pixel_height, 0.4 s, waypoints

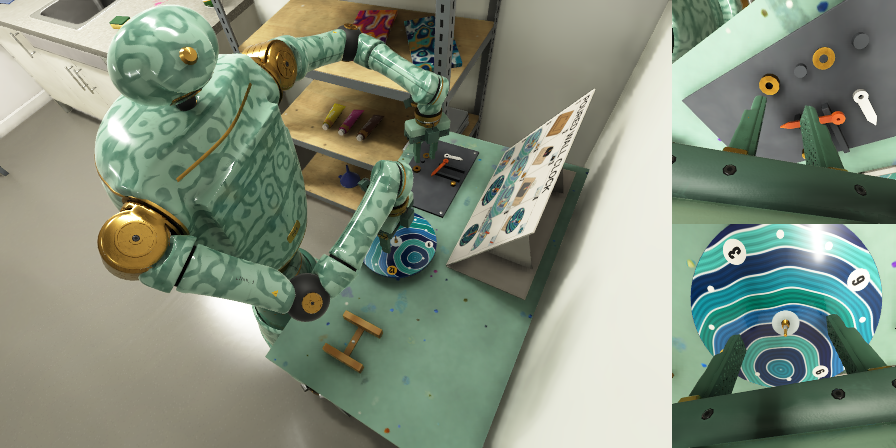R 1 821 515, -1 100 0, 54 1 84, 80. L 107 842 783, -7 99 -12, 96 10 25, 35. Base. Camera 903, -15 82 56, 98 18 0

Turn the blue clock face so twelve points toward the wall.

R394239053501500500500 L426144055513523490500 B500500500
